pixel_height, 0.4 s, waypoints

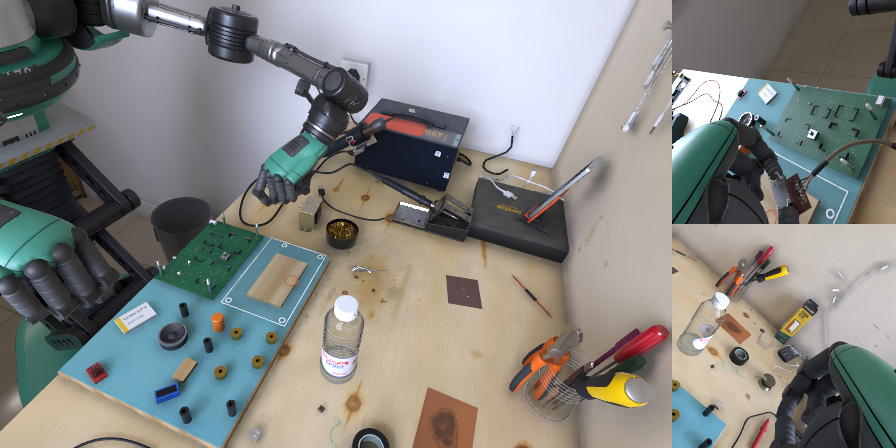R -217 323 243, 26 96 -6, 95 -26 -19, 0, tips 17 39 106, 20 51 108, 7 44 68, -10 41 60, -21 40 55. L -62 433 571, 0 100 -2, 82 1 58, 14, tips 17 -27 106, 17 -66 107, 6 -45 63, -10 -42 56, -22 -42 51. Base. Camera 558, 5 64 77, 100 -7 0

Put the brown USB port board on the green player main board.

R089306234500500500501t500501499i500498499m500500500r500500500l500500499 L284203124500500500486t501489495i502513495m500500500r500501501l500500500 B440498522
